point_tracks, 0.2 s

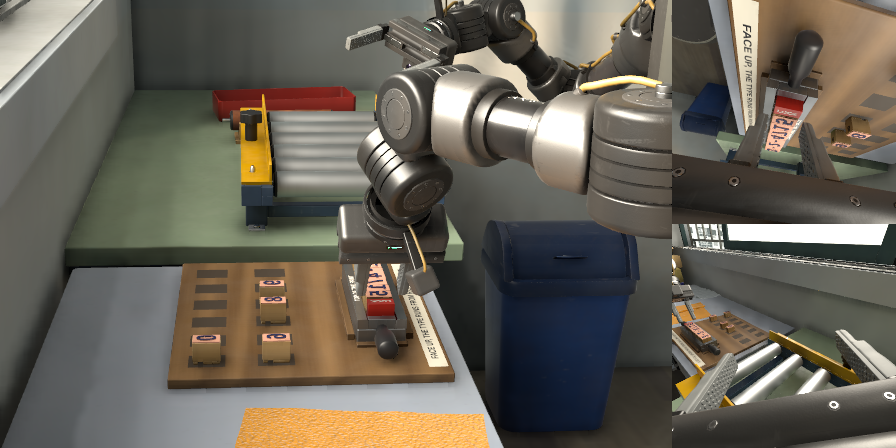R 69 -259 1616, -71 34 -62, -69 -51 51, 110. L 52 66 1162, -7 58 81, -100 1 -9, 36. Base. Camera 512, 2 -94 -33
0: (429.3, 39.9, 1.691)
1: (409.6, 75.7, 1.583)
2: (350.3, 40.1, 1.650)
10: (393.4, 219.5, 1.065)
11: (356.6, 282.0, 1.160)
12: (405.8, 281.2, 1.165)
base: (0.000, 0.000, 0.000)

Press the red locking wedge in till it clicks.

0: (429.2, 40.2, 1.691)
1: (409.5, 75.9, 1.583)
2: (350.2, 40.4, 1.650)
10: (392.6, 219.7, 1.065)
11: (355.0, 282.3, 1.159)
12: (405.8, 281.4, 1.165)
